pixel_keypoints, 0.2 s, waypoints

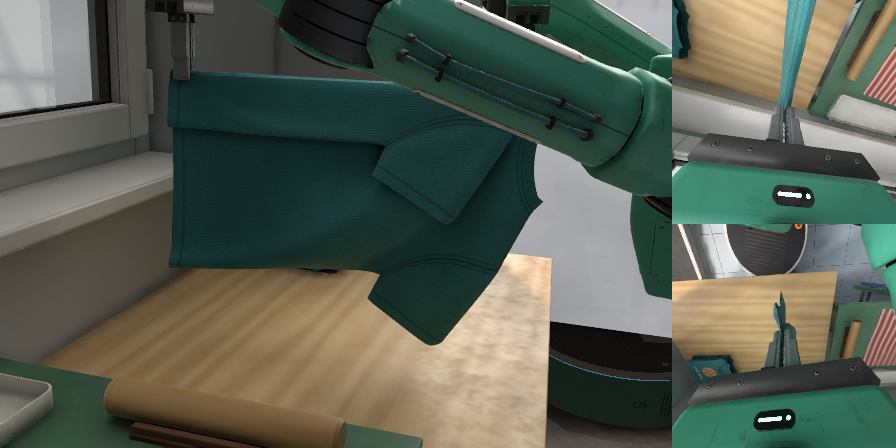R 226 -171 890, -3 97 26, -17 25 -95, 4. L -203 -205 961, -4 97 25, -17 24 -95, 3. Base. Camera 1219, 4 -96 -26

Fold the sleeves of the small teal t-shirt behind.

R689147507679295505680297510 L348139508347274510353273505 B500500500
